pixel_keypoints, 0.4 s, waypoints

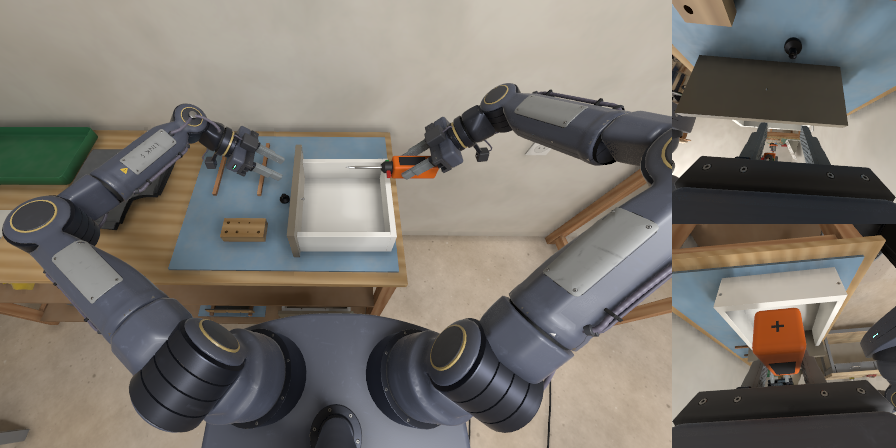R 170 -140 690, -69 37 63, 0 86 -50, 42. L -153 -148 753, 78 32 54, 1 -87 50, 46. Base. Head 0 60. Camera 746, 0 -50 -87

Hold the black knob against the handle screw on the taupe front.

R568382532526409525528433533 L390403567438409537435438539 B500500500
